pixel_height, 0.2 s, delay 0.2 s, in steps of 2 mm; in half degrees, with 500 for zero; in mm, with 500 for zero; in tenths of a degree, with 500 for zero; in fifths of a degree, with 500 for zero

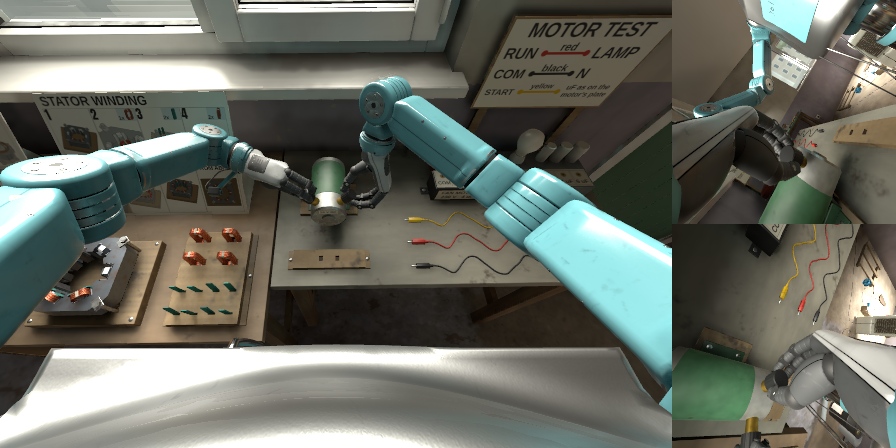R 35 506 371, -64 76 -1, 69 58 -43, 21, tips 15 29 124, 24 65 125, 5 64 125. L -74 507 370, 64 76 1, -69 58 44, 21, tips 15 -29 124, 24 -66 125, 6 -64 125. Base. Head 0 60. Camera 1417, 0 87 50, 100 0 0

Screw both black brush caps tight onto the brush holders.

R350193456499502500508t500496500i500504500m500505500 L303193455502501500508t500504500i500496500m500495500 B500500500 E501499
